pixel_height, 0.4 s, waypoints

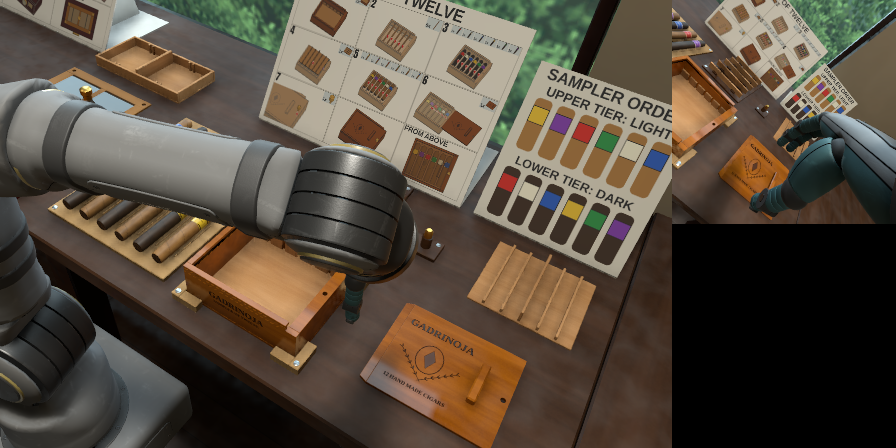R 70 426 347, 0 100 0, 53 0 85, 59, tips 13 2 105, 20 72 106, 5 76 105. Base. Camera 656, 6 71 71, 100 -8 0

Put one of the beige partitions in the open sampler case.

R372232189500500500465t500518500i500480500m500480500
